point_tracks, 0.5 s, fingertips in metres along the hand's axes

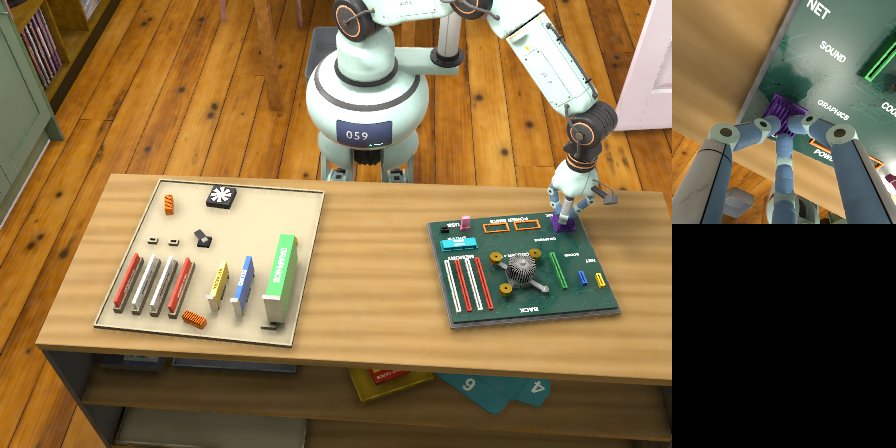R 508 -23 1509, 4 68 73, -100 9 -3, 11, tips 0 -13 146, 12 7 146, -11 7 146. Base. Camera 1176, -4 -67 -74
0: (576.1, 173.2, 1.421)
1: (571.0, 212.2, 1.509)
2: (557.4, 213.4, 1.508)
3 thumb: (0.000, -0.013, 0.146)
4 index: (0.012, 0.007, 0.146)
5 middle: (-0.011, 0.007, 0.146)
base: (0.000, 0.000, 0.000)

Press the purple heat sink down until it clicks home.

0: (573.1, 182.4, 1.440)
1: (565.7, 220.5, 1.528)
2: (556.9, 221.3, 1.528)
3 thumb: (0.000, -0.002, 0.140)
4 index: (-0.003, -0.002, 0.137)
5 middle: (0.002, -0.001, 0.137)
